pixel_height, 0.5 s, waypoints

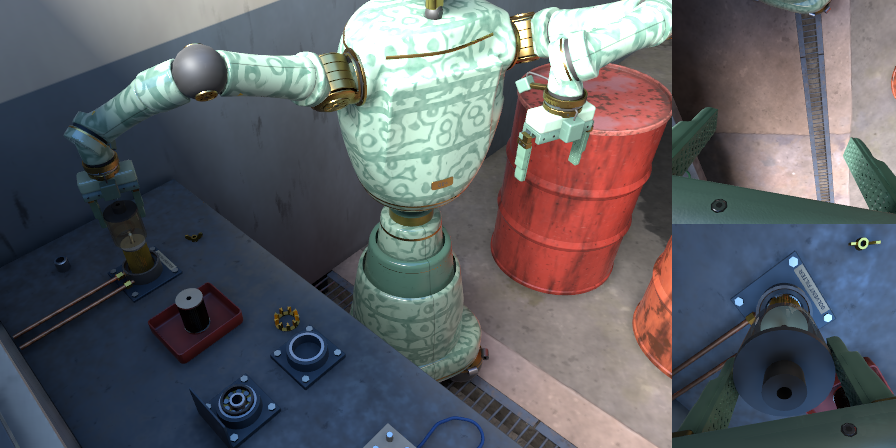R -507 774 940, 0 100 0, 93 0 38, 72. L 363 629 864, 0 100 0, 93 0 37, 110. Base. Camera 958, -3 66 75, 100 5 0

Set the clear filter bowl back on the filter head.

R129235125499500499490 L547164329500500500500 B500500500
